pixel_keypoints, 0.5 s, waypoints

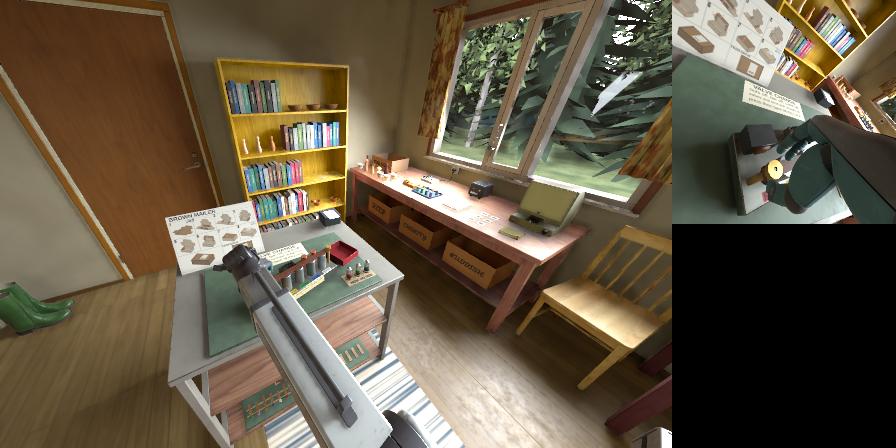R -291 218 849, 0 86 51, 5 -51 86, 37, tips 15 21 122, 24 73 123, 6 73 123, -8 32 78, -18 32 70. Base. Camera 797, 0 -86 -51

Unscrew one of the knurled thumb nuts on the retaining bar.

R418552509421594515425581502t500507500i500495500m500493500r500500500l500500500 B500500500
